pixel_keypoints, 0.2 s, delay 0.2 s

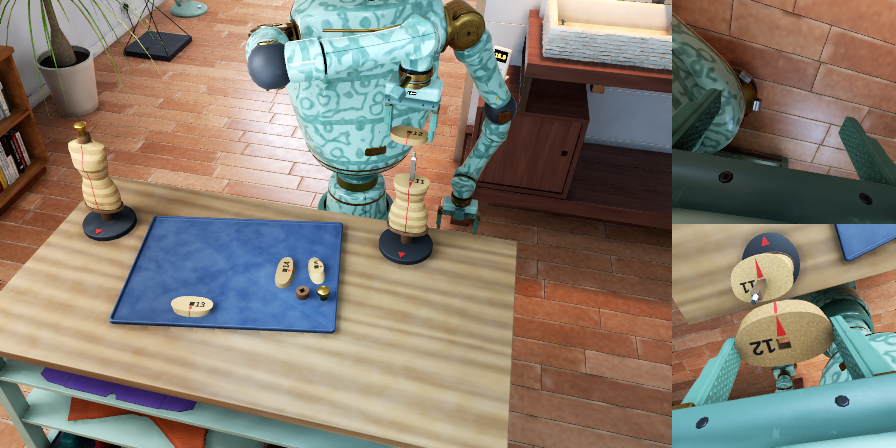R 159 -198 1346, -1 76 65, -96 -19 21, 82. L 412 18 2137, 0 76 65, 98 14 -16, 110. Base. Camera 1862, 0 -76 -65

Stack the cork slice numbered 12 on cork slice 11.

R586290505603369504560359504 L623465500637510500599502500 B500500500
